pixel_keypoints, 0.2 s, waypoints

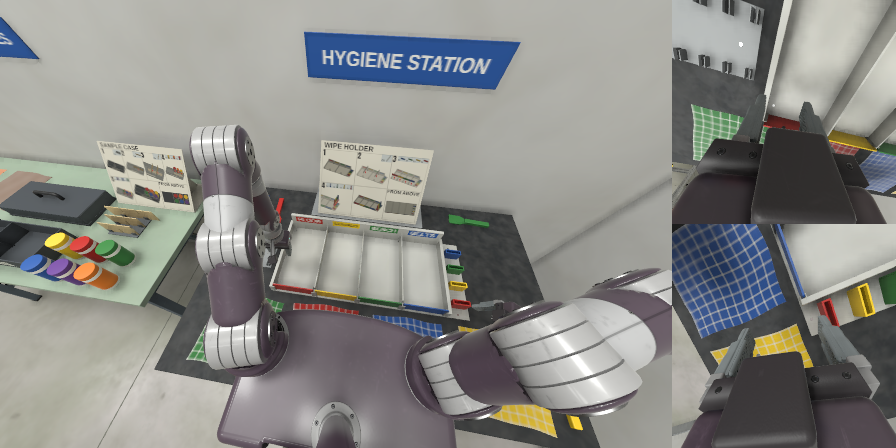R 436 306 688, -40 40 82, 36 -76 54, 92. L -204 102 837, -1 51 86, 100 5 -2, 50. Base. Camera 873, 0 -58 -82

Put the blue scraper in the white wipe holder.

R682645501640675501640621501 L439517499455540500436538499 B497515484
